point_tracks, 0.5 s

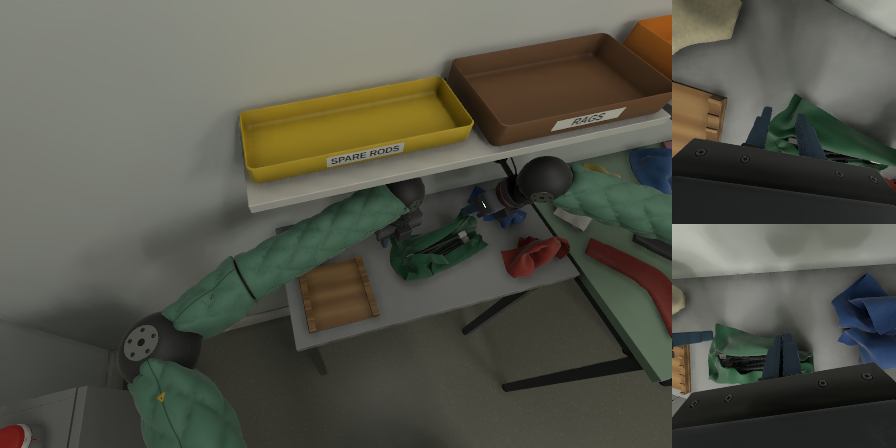R 332 -34 793, -32 24 92, 86 -33 39, 2. L 143 40 804, 6 50 86, 93 -35 14, 34. Base. Camera 748, -3 -52 -85
0: (505.6, 193.7, 0.683)
1: (463.8, 210.8, 0.789)
2: (469.8, 208.0, 0.797)
10: (396.2, 214.2, 0.701)
11: (400.5, 235.1, 0.808)
12: (381.4, 242.5, 0.801)
base: (0.000, 0.000, 0.000)

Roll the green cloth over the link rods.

0: (505.6, 193.7, 0.683)
1: (464.0, 210.6, 0.789)
2: (469.5, 208.1, 0.797)
10: (402.9, 215.5, 0.678)
11: (409.4, 238.5, 0.782)
12: (387.7, 241.0, 0.784)
